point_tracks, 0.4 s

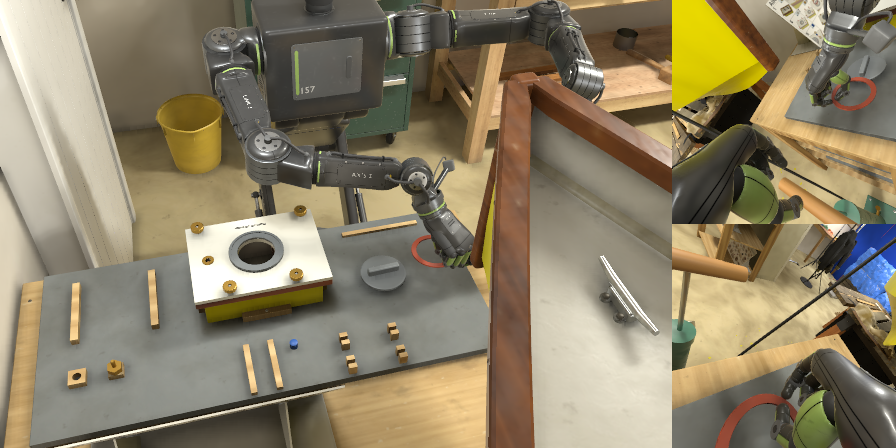R 246 83 1393, -1 72 70, 78 44 -44, 0, tips 17 35 106, 19 56 107, 7 45 63, -10 41 57, -22 41 51. L 435 -81 1377, -1 72 70, 38 -64 67, 22, tips 15 -21 124, 15 -73 125, 7 -43 74, -10 -40 66, -21 -39 60. Base. Camera 1095, 1 -71 -70
0: (459.0, 221.6, 1.309)
1: (447.0, 260.0, 1.397)
2: (455.2, 264.4, 1.388)
3: (0.017, 0.035, 0.106)
4: (0.019, 0.056, 0.107)
5: (0.007, 0.045, 0.063)
6: (-0.010, 0.041, 0.057)
7: (-0.022, 0.041, 0.051)
10: (556.4, 138.2, 1.294)
11: (543.9, 178.5, 1.392)
12: (540.5, 190.5, 1.363)
13: (0.015, -0.021, 0.124)
14: (0.015, -0.073, 0.125)
15: (0.007, -0.043, 0.074)
16: (-0.010, -0.040, 0.066)
17: (-0.021, -0.039, 0.060)
base: (0.000, 0.000, 0.000)

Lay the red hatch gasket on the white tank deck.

0: (428.0, 199.2, 1.247)
1: (417.0, 239.1, 1.338)
2: (424.2, 244.6, 1.328)
3: (0.019, 0.041, 0.103)
4: (0.020, 0.050, 0.104)
6: (-0.010, 0.043, 0.056)
7: (-0.022, 0.042, 0.051)
10: (556.4, 138.2, 1.294)
11: (543.9, 178.5, 1.391)
12: (540.6, 190.5, 1.363)
13: (0.015, -0.020, 0.124)
16: (-0.010, -0.041, 0.065)
